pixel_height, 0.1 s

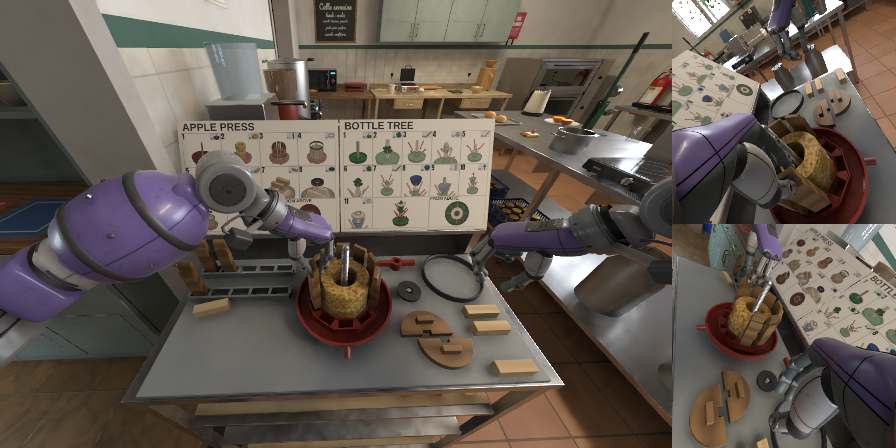R 280 319 252, 0 100 0, -73 0 68, 22, tips 15 28 124, 24 65 125, 6 65 125, -10 40 66. L -43 331 290, 0 100 -1, -93 0 -38, 5, tips 15 -37 124, 23 -56 125, 6 -57 125, -10 -43 56. Base. Head -12 38. Camera 517, 0 61 79, 100 0 0

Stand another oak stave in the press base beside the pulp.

R494278198500500500499t500500500i500500500m500499500r500500499 L313267183501503501495t502482493i499509497m499509496r500500500 B500500500 E500500
